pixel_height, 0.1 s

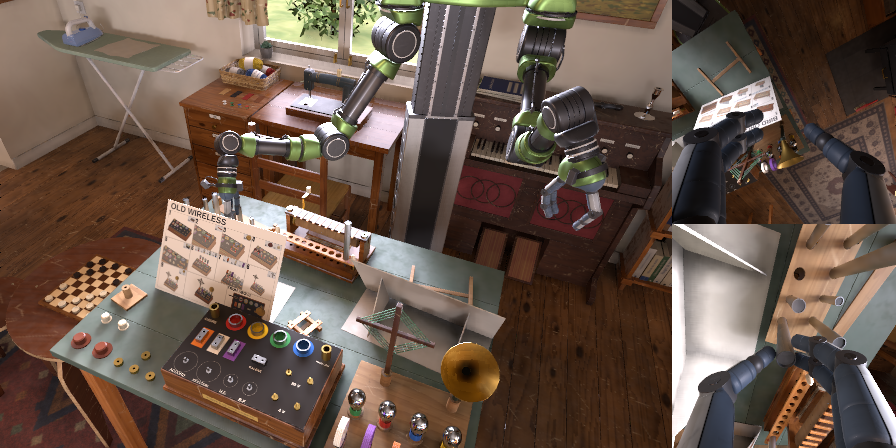R -310 933 1162, 0 100 4, 2 -4 100, 17, tips 0 -18 146, 12 16 147, -12 16 147. L 524 601 770, 5 100 -1, 57 -4 -82, 44, tips 0 31 145, 12 -31 147, -12 -30 147. Base. Camera 1133, 2 64 77, 100 -3 0

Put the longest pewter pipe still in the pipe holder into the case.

R231213199500500500483t500505500i500494500m500494500 L564215531500500500499t500500500i500500499m500500500 B500500500
